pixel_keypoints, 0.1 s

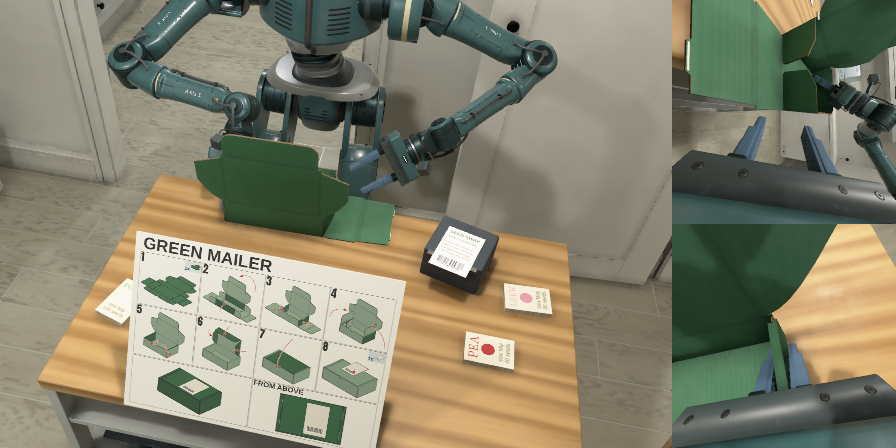R -227 -41 1444, -14 98 12, -98 -16 9, 14. L 55 -104 1512, -89 45 10, -45 -81 -37, 50. Base. Camera 1895, 5 -71 -70

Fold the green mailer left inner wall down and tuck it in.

R402401515400485512385481512 L576409524525426507535463514 B500500500
